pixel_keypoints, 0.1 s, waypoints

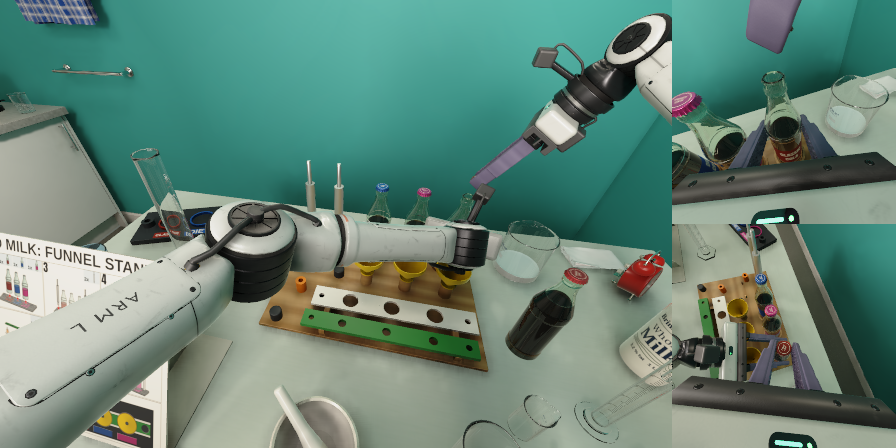R 288 -91 549, -40 50 77, 61 -49 62, 28. L 282 17 649, 36 -5 93, 90 26 -34, 57. Base. Head 12 38. Camera 528, 0 -79 -62

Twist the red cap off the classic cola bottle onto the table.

R733338405662420431668409421 L621516497634515501604504496 B499500500 E498499
